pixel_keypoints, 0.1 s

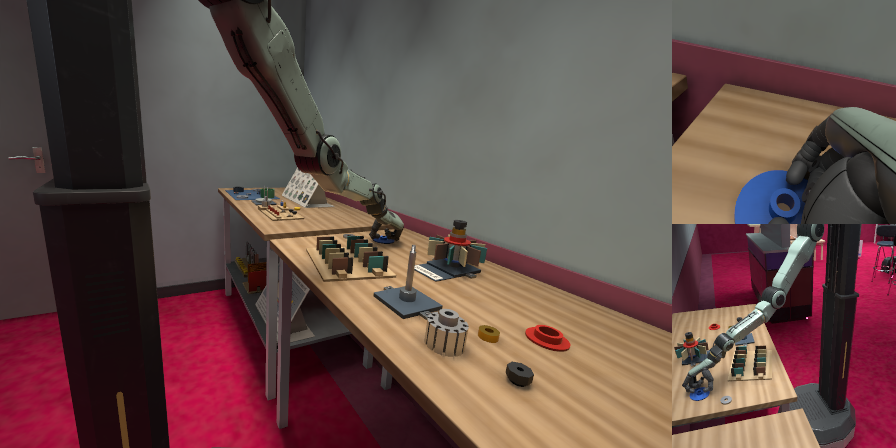R 194 59 1307, -16 78 61, 96 -4 29, 22, tips 22 28 129, 23 85 130, 8 52 90, -14 48 80. Base. Camera 372, 6 -97 -24

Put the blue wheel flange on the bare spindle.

R554487501541523500552522502t500500500i500500500m500501500r500500500
